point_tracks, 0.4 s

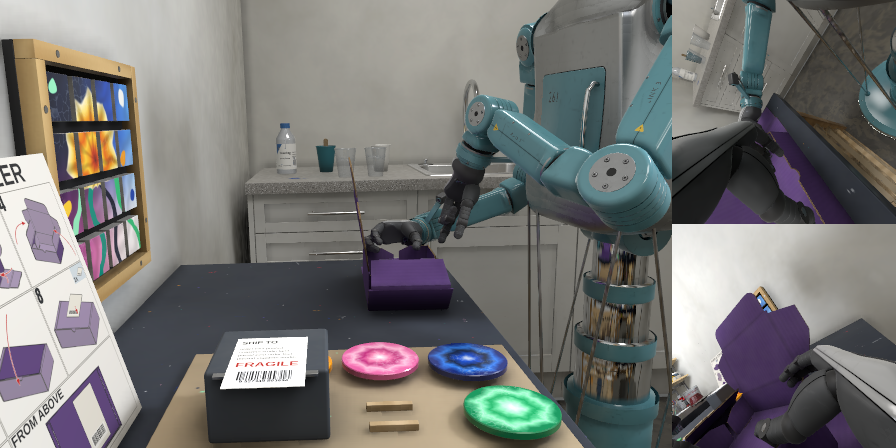R 123 44 1132, -1 34 -94, -99 -10 -3, 61, tips 19 10 125, 21 84 125, 4 88 125. L 211 19 1029, -29 94 -15, 11 -12 -99, 52, tips 15 -1 125, 14 -93 125, 6 -43 74. Base. Camera 322, -2 -98 -18
0: (390.9, 224.5, 1.245)
1: (415.8, 246.7, 1.133)
2: (376.0, 242.5, 1.131)
3: (0.019, 0.010, 0.125)
4: (0.021, 0.084, 0.125)
5: (0.004, 0.088, 0.125)
10: (466.8, 172.4, 1.046)
11: (456.3, 231.2, 0.993)
12: (443.9, 235.2, 1.064)
13: (0.015, -0.001, 0.125)
14: (0.014, -0.093, 0.125)
15: (0.006, -0.043, 0.074)
base: (0.000, 0.000, 0.000)

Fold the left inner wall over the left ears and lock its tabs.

0: (391.1, 230.3, 1.247)
1: (416.3, 252.1, 1.135)
2: (376.7, 249.6, 1.133)
3: (0.011, 0.009, 0.124)
4: (0.021, 0.085, 0.125)
5: (-0.003, 0.083, 0.125)
10: (452.3, 162.2, 0.977)
11: (445.4, 232.0, 0.951)
12: (435.9, 227.9, 1.022)
14: (0.014, -0.092, 0.126)
15: (0.006, -0.043, 0.075)
